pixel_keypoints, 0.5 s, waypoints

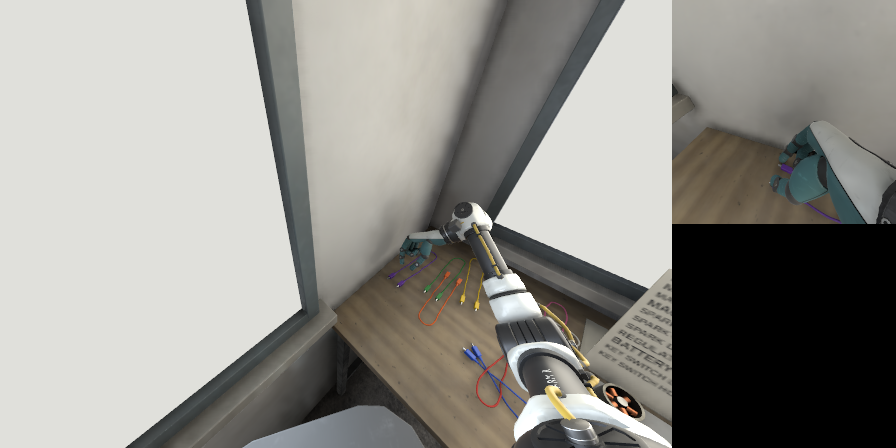R 229 125 712, -37 90 23, -68 -43 59, 10, tips 15 29 125, 16 65 126, 6 43 74, -10 40 66, -22 39 60. Base. Camera 664, 0 -77 -64

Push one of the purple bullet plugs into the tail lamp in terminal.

R587517520573570518563559527t500498500i499501500m500500499l500500499 B500500500
